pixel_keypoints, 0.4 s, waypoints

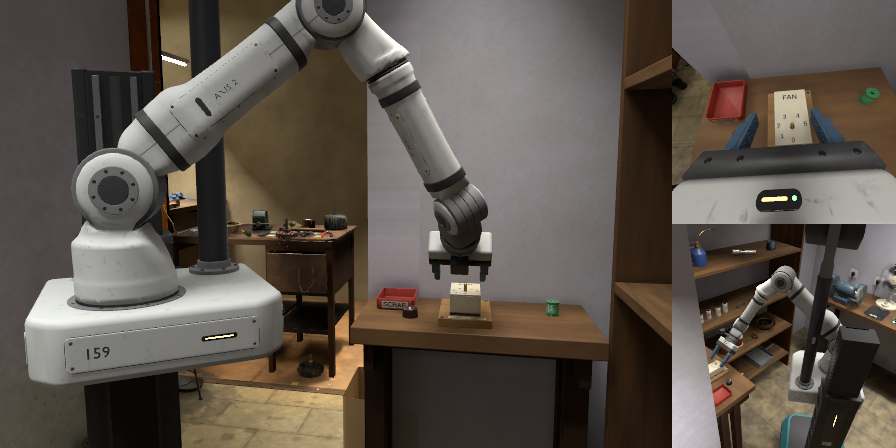R 244 98 1077, 18 55 82, 97 2 -23, 76. Base. Camera 323, -1 -99 -12

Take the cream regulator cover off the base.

R627558526603599524652603524 B500500500
